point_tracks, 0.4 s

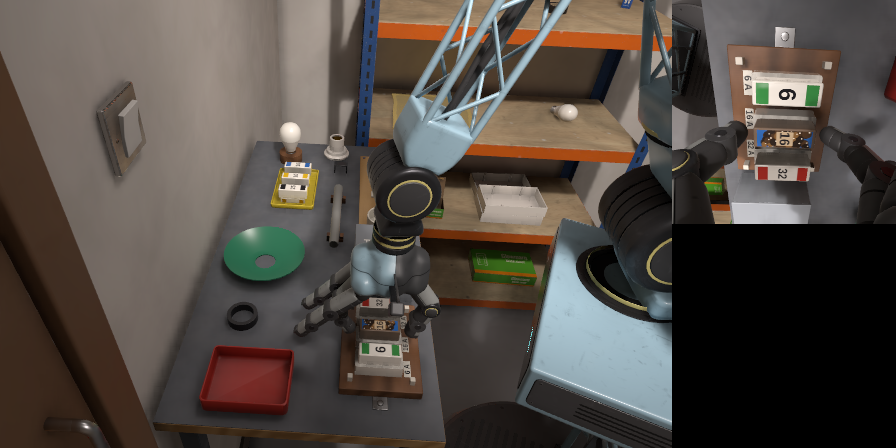R 72 162 777, -4 78 62, -100 -7 2, 78, tips 0 -52 176, 30 124 157, 0 50 178, -30 119 162. Camera 676, 3 -78 -62
0: (387.8, 269.7, 0.703)
1: (410.1, 325.6, 0.777)
2: (349.3, 321.4, 0.778)
3: (0.000, -0.052, 0.176)
4: (0.030, 0.124, 0.157)
5: (0.000, 0.050, 0.178)
6: (-0.030, 0.119, 0.162)

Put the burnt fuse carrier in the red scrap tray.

0: (387.9, 270.9, 0.705)
1: (402.9, 326.2, 0.779)
2: (356.5, 322.9, 0.780)
3: (0.000, -0.042, 0.176)
4: (0.030, 0.124, 0.158)
5: (0.000, 0.038, 0.178)
6: (-0.030, 0.124, 0.157)
